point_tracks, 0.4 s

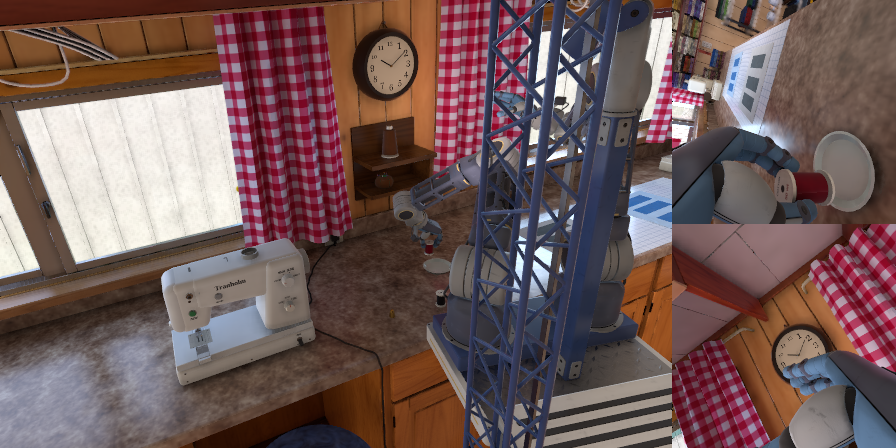R 451 -342 1226, -100 3 -7, -7 -75 65, 81, tips 13 -10 103, 18 89 104, 3 90 105, -11 90 102. L 322 70 1489, 1 72 70, -97 16 -16, 26, tips 13 -20 104, 20 -58 105, 5 -58 105, -8 -36 47. Camera 833, -8 -90 -42
0: (534.5, 102.4, 1.234)
1: (499.5, 113.1, 1.193)
2: (488.4, 92.9, 1.258)
3: (0.013, -0.010, 0.103)
4: (0.018, 0.089, 0.104)
5: (0.003, 0.090, 0.105)
6: (-0.011, 0.090, 0.102)
10: (433.7, 218.0, 1.405)
11: (422.2, 244.4, 1.485)
12: (434.6, 242.1, 1.492)
13: (0.013, -0.020, 0.104)
14: (0.020, -0.058, 0.105)
15: (0.005, -0.058, 0.105)
16: (-0.008, -0.036, 0.047)

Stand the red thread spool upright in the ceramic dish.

0: (534.4, 102.3, 1.234)
1: (499.4, 113.1, 1.193)
2: (488.4, 92.8, 1.258)
10: (441.5, 227.3, 1.440)
11: (432.4, 252.0, 1.522)
12: (440.8, 250.6, 1.526)
13: (0.014, -0.031, 0.102)
14: (0.019, -0.052, 0.104)
15: (0.005, -0.052, 0.103)
